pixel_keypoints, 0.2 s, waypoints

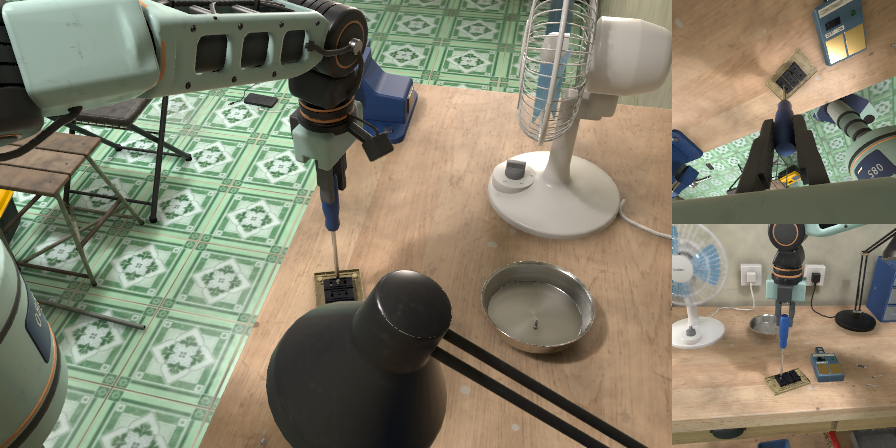R -3 -33 887, 6 72 69, -49 62 -61, 19. Camera 775, -5 -72 -69

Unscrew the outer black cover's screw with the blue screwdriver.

R490347498503458487489465509
